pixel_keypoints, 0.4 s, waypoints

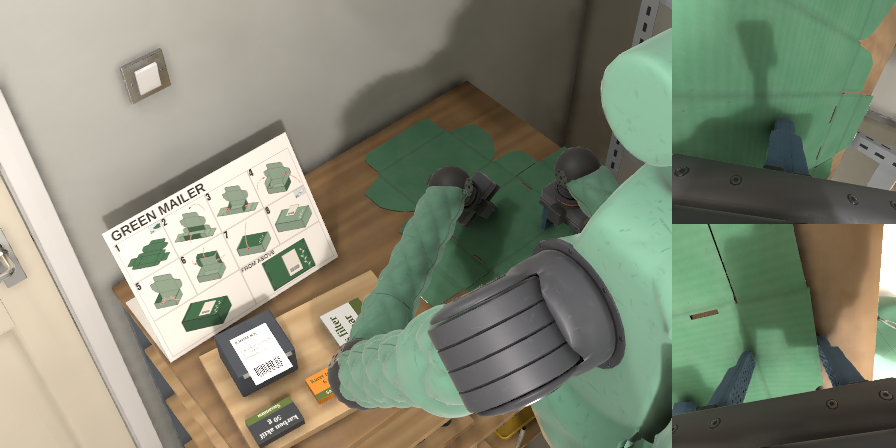R 482 23 1930, 4 63 78, 63 59 -51, 71. L 342 -34 1990, 53 19 82, 59 -79 -20, 0. Base. Camera 1515, -7 -65 -75

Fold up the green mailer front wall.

R730456498705492498735527500 L631467506657478505650493506 B500500501
